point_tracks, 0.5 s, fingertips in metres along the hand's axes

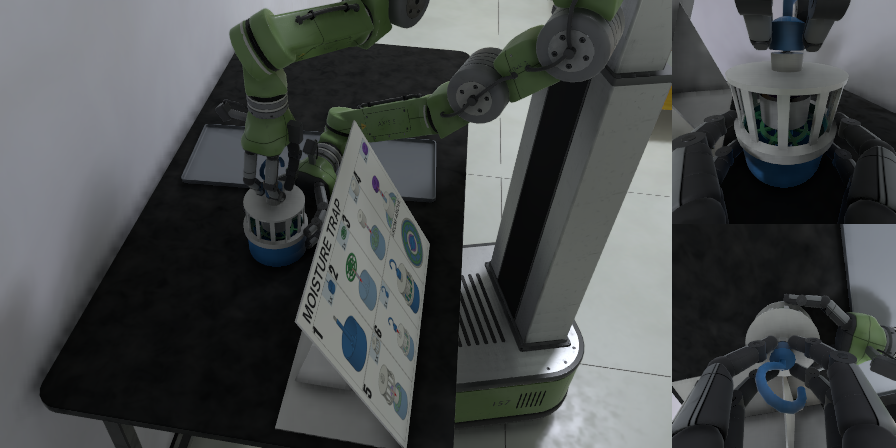R -100 -62 1054, 0 72 69, 39 -63 67, 10, tips 19 -14 147, 18 12 147, -18 14 146, -18 -14 146. L -96 1 1131, -46 74 -49, -88 -33 33, 103, tips 18 61 148, 18 -58 147, -18 -54 147, -18 55 147. Base. Camera 823, 1 -72 -69
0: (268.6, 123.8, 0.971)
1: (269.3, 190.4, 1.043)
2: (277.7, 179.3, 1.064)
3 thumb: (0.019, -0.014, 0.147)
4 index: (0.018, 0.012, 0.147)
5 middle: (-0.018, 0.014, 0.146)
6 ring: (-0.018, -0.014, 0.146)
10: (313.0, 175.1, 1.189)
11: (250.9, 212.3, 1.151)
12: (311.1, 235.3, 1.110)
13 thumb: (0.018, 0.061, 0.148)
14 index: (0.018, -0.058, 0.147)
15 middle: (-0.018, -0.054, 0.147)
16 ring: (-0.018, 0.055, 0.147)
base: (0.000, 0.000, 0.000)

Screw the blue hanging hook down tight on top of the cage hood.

0: (268.5, 124.2, 0.971)
1: (267.3, 185.5, 1.053)
2: (279.6, 184.9, 1.054)
3 thumb: (0.019, -0.001, 0.141)
4 index: (0.018, -0.007, 0.138)
5 middle: (-0.018, -0.005, 0.138)
6 ring: (-0.018, 0.004, 0.138)
10: (313.0, 175.1, 1.189)
11: (254.4, 213.6, 1.149)
12: (307.3, 233.9, 1.113)
13 thumb: (0.018, 0.048, 0.149)
14 index: (0.018, -0.035, 0.148)
15 middle: (-0.018, -0.033, 0.147)
16 ring: (-0.018, 0.033, 0.147)
